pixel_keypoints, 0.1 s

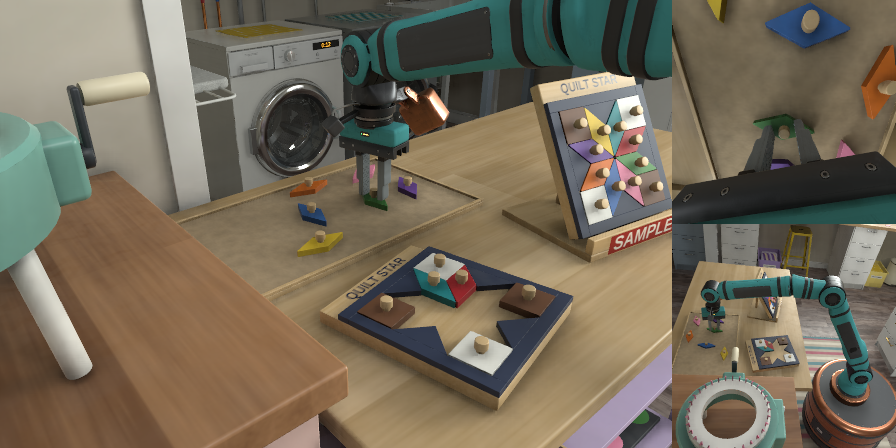R 65 -59 950, 3 89 46, -78 -27 57, 29. Base. Camera 418, -3 -89 -46

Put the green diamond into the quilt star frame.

R536348500541450509532445492 B500500500
